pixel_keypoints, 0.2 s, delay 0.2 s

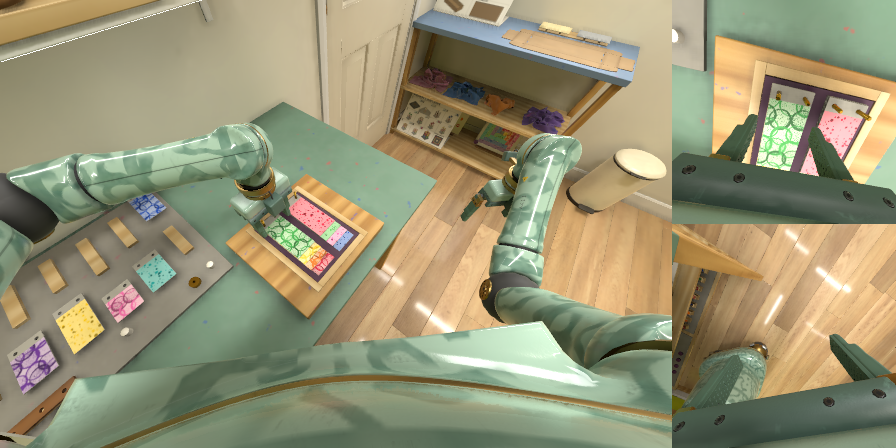R 415 -27 619, 0 52 86, 99 -9 6, 110. L -145 -7 528, 0 51 86, 62 -67 40, 65. Base. Camera 532, 0 -52 -86

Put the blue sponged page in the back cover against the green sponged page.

R678441500 L384429509420465507392499507 B500500500
